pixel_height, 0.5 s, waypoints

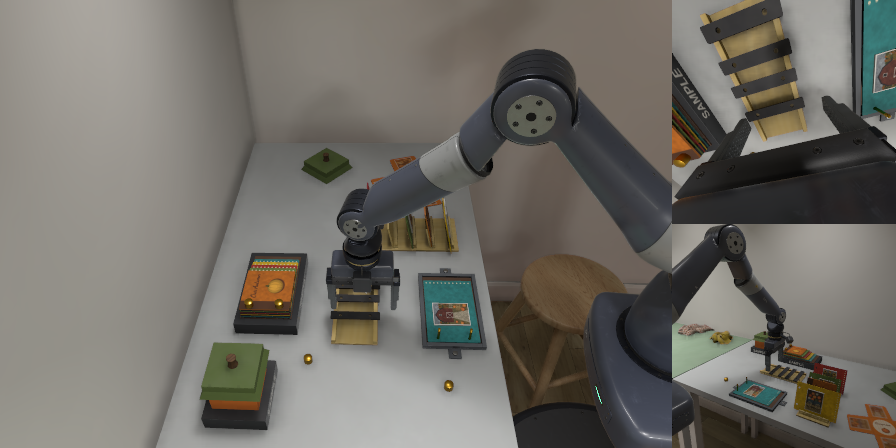R 15 814 694, 0 100 0, 100 0 -7, 105. Base. Camera 869, -3 66 75, 100 5 0

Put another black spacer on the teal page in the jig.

R355303052500500501500 B500500500
